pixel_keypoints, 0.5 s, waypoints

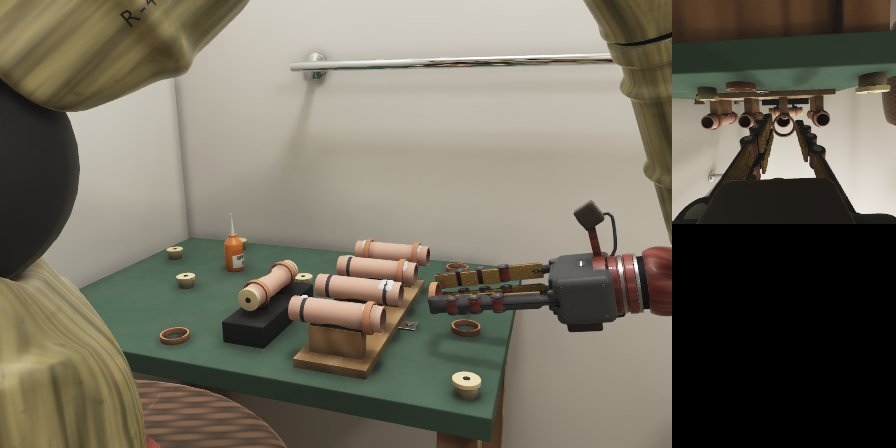R 139 88 698, -90 12 43, -39 26 -89, 36. Camera 336, -2 -97 -26

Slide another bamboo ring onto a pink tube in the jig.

R694613531596597514588618526
